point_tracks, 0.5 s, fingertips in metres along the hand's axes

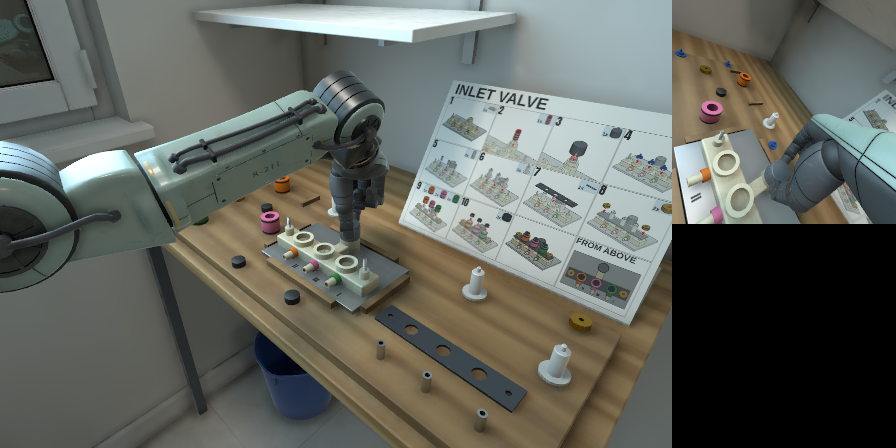R 27 -1 708, 2 85 52, 24 -51 83, 14, tips 21 34 148, 20 81 150, 8 53 82, -14 49 74. Base. Camera 448, -2 -86 -52
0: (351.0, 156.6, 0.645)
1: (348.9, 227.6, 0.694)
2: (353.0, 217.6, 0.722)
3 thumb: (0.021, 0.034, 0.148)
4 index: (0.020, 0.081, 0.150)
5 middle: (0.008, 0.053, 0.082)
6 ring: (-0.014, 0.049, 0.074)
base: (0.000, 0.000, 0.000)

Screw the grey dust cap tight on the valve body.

0: (350.2, 156.1, 0.647)
1: (347.1, 224.8, 0.701)
2: (353.2, 219.5, 0.716)
3 thumb: (0.018, 0.055, 0.142)
4 index: (0.024, 0.059, 0.143)
5 middle: (0.008, 0.053, 0.077)
6 ring: (-0.014, 0.051, 0.069)
